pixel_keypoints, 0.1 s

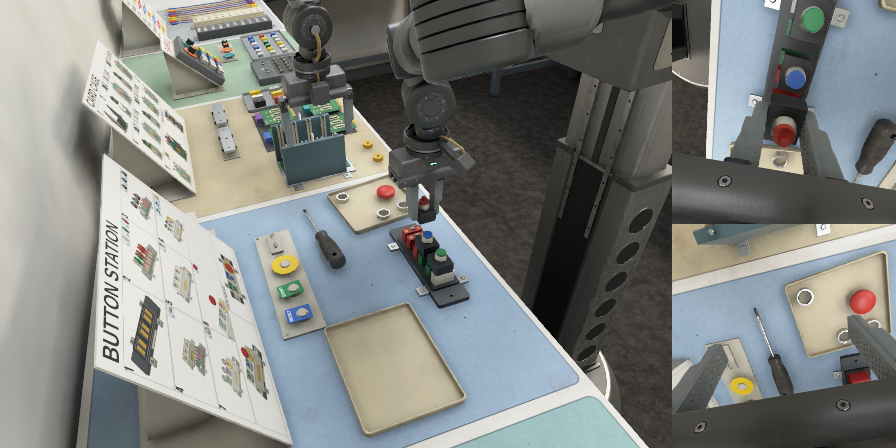R -33 -180 945, 8 78 62, 95 -25 20, 110. L 153 -25 837, 8 78 62, -95 26 -20, 29. Base. Camera 617, -8 -78 -62

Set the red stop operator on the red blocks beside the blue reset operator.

R476275499451373499513352499 L580402543568491541587484538
